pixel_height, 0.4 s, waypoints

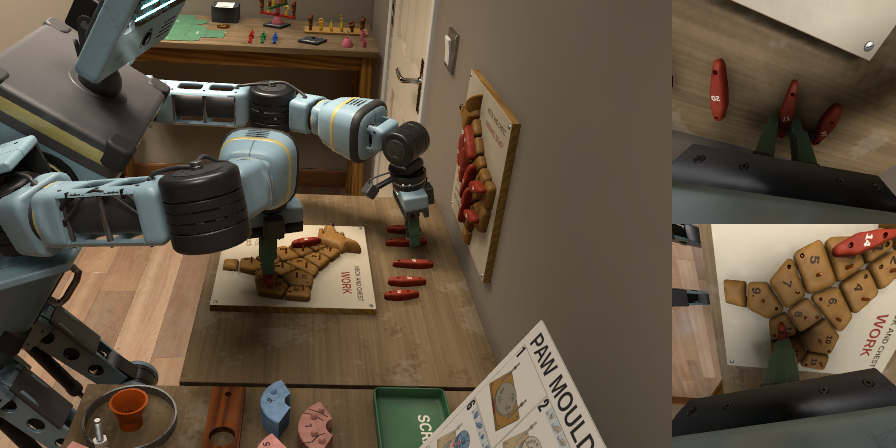R -84 641 1029, 0 100 1, 93 -1 36, 0. L 196 678 1224, 17 98 2, -14 0 99, 18. Camera 695, 3 47 88, 100 -6 0

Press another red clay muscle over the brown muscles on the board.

R267269045500500501500 L412237016500500500482
